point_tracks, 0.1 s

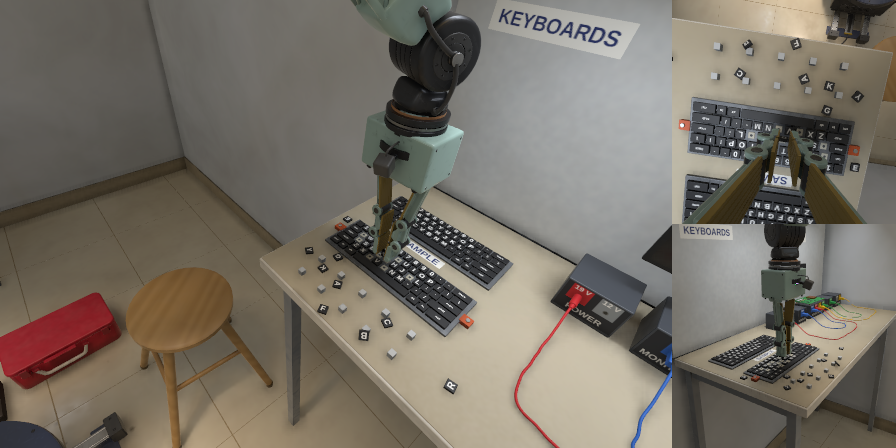R 96 39 643, -7 76 64, -69 -50 52, 15. Base. Camera 495, 8 -76 -65
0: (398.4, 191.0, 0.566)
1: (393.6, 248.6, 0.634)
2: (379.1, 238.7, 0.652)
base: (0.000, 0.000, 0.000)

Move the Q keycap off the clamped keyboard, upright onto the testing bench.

0: (406.1, 195.8, 0.556)
1: (399.4, 255.9, 0.619)
2: (385.8, 248.1, 0.633)
